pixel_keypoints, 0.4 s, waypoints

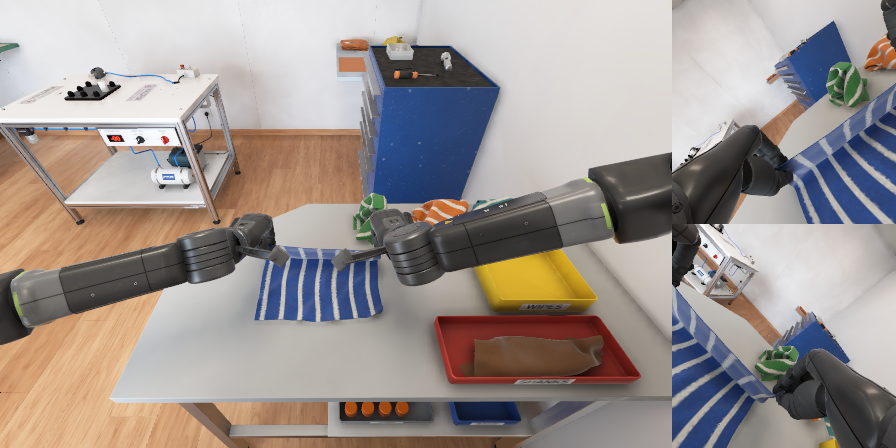R 97 46 630, 9 48 87, -14 -86 49, 0, tips 14 45 123, 23 52 126, 4 47 125, -13 47 122, -28 49 109. L -146 53 655, 8 50 86, -14 86 -49, 0, tips 13 -40 125, 19 -51 126, 4 -51 126, -13 -47 122, -27 -49 110. Base. Head 0 40. Camera 573, 0 -73 -68

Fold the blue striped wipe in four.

R548545467545574486543561482t504519491i497485494m500496497r500500500l500501500 L412540471430571489433557485t505475490i501514494m501506497r500500500l500500500 B499500500 E500503
